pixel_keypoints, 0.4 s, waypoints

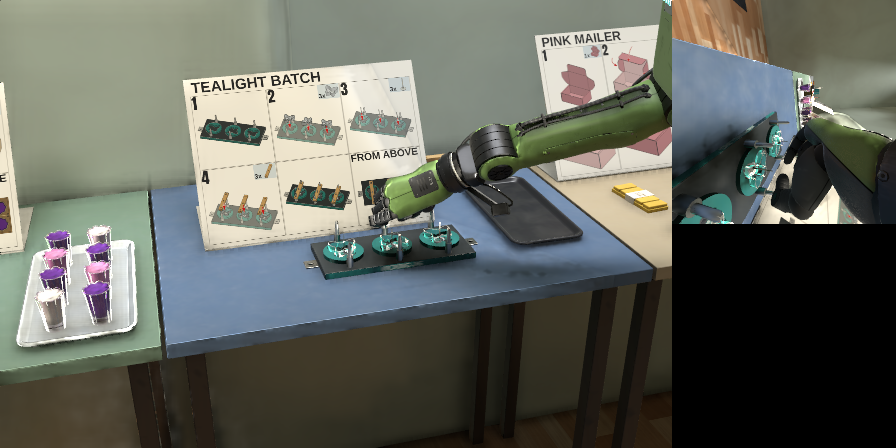R 90 -7 1346, -32 34 89, -89 21 -40, 8, tips 18 31 106, 18 63 108, 6 43 74, -10 40 66. Base. Camera 648, -3 -90 -44

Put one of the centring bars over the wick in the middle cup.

R582442496562480497544485496t500499500i500500500m500500500r500500500 B500500500
